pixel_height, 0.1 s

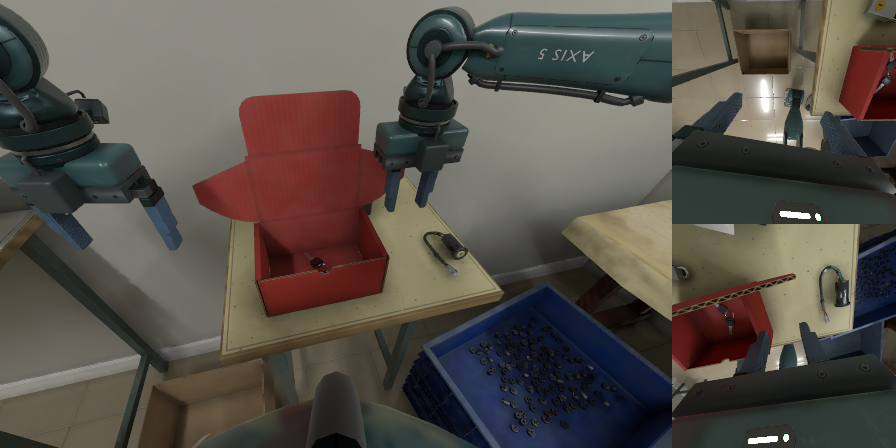R 111 252 344, -1 100 1, 98 1 22, 43. L -271 241 246, 0 100 0, 100 0 0, 110. Base. Head 0 41. Camera 400, 0 66 75, 100 0 0

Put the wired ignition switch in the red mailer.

R434197141500497499500 L125238159 B500500500
